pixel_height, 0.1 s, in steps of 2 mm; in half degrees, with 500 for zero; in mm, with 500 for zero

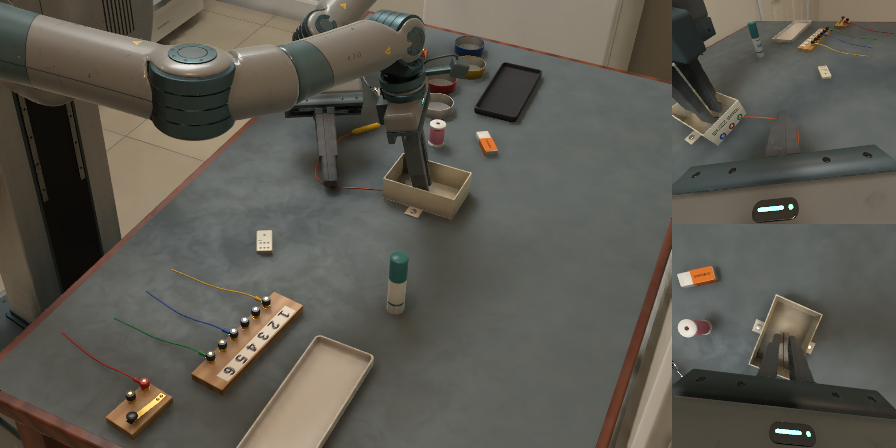R 150 849 1140, 22 97 -4, -21 0 -98, 16. L 2 855 1162, 9 54 -84, -99 0 -11, 0. Camera 1653, 1 63 77, 100 -1 0

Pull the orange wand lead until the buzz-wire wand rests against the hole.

R421187397500500500500 L329177398500500500500
